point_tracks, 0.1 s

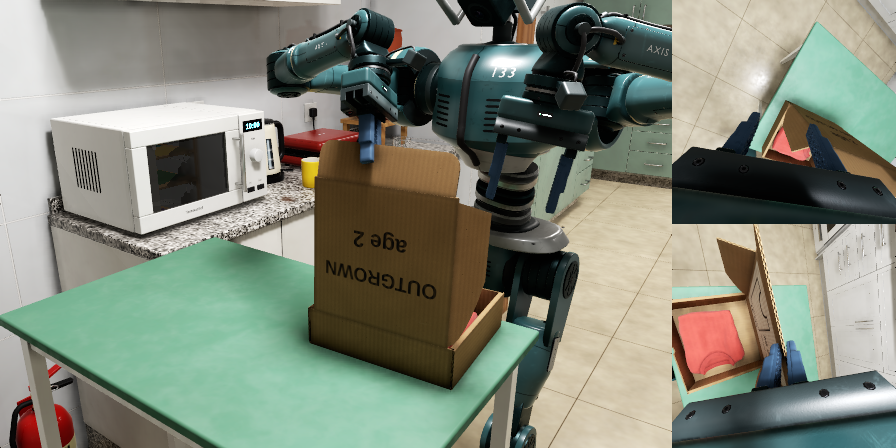R 52 -102 883, -2 98 -20, -48 -19 -86, 9. L 242 -36 756, -19 95 25, -93 -25 25, 66. Base. Camera 528, 0 -95 -32
0: (369.3, 82.7, 0.907)
1: (373.1, 158.7, 0.896)
2: (364.8, 153.2, 0.870)
10: (546.6, 103.0, 0.726)
11: (487.7, 187.3, 0.767)
12: (554.4, 203.2, 0.745)
base: (0.000, 0.000, 0.000)

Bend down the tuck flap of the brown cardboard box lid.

0: (373.7, 89.4, 0.922)
1: (373.7, 162.5, 0.899)
2: (366.2, 155.4, 0.875)
10: (546.4, 103.2, 0.725)
11: (487.6, 187.6, 0.766)
12: (554.3, 203.5, 0.745)
